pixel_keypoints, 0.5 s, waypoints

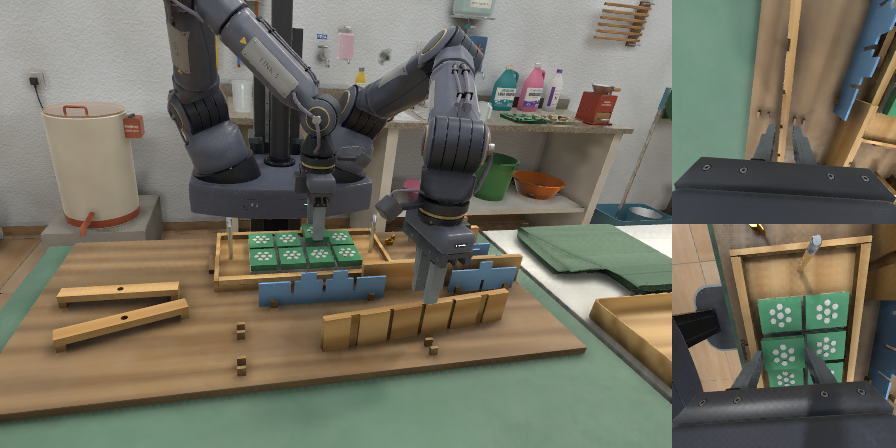R -43 5 848, -7 90 43, 22 43 -88, 59. L 135 99 632, -7 90 43, -32 -43 84, 24. Base. Camera 452, 7 -90 -43

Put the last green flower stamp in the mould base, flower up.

R479425516474500502479519510 L597511515 B500500500
